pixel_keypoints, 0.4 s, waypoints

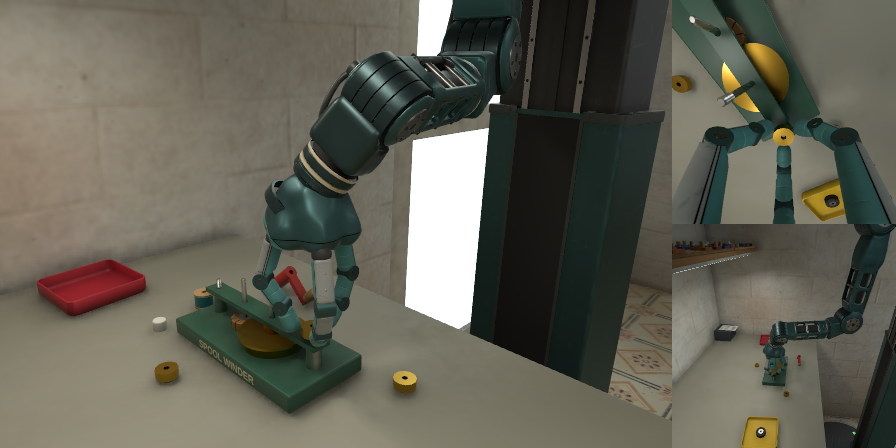R -24 104 532, 0 95 30, 97 8 -25, 28, tips 0 -23 152, 19 11 152, -19 11 152. Base. Camera 340, 0 -95 -31

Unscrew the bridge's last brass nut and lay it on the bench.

R474485497469634519484658479t500504500i497498500m505498500 B500500500
